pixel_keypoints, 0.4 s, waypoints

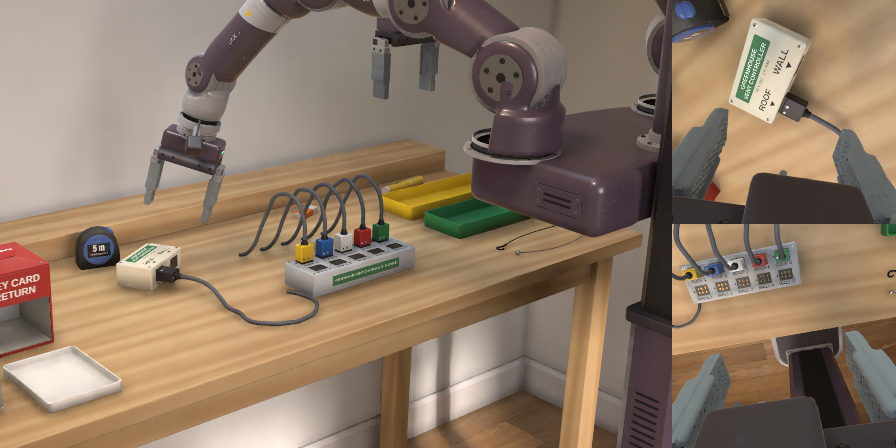R 112 -225 1834, -2 94 33, 76 -20 62, 94. L -257 -32 1825, -28 90 33, 95 30 -2, 86. Camera 715, 3 -94 -33

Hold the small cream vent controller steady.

R570184500541301500591288500 L355398519361514515306474523
